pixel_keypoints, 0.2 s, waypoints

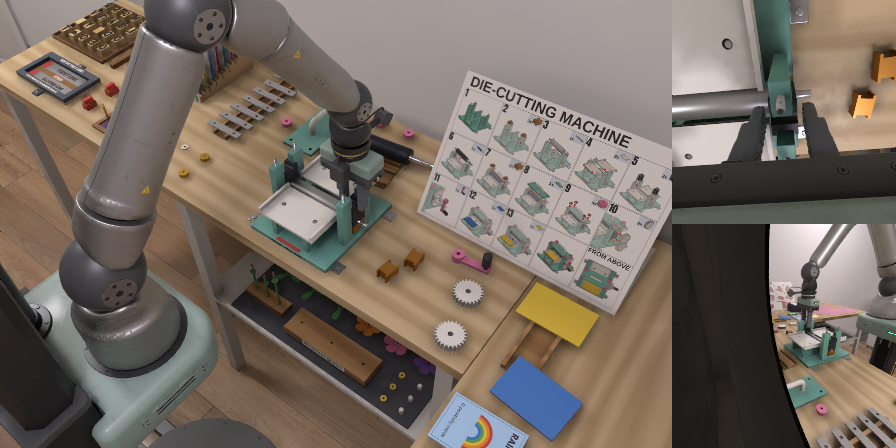R 33 -47 1220, 5 68 74, 78 43 -46, 33. Camera 981, -5 -67 -74

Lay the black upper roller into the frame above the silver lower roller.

R514363478505429481528447479
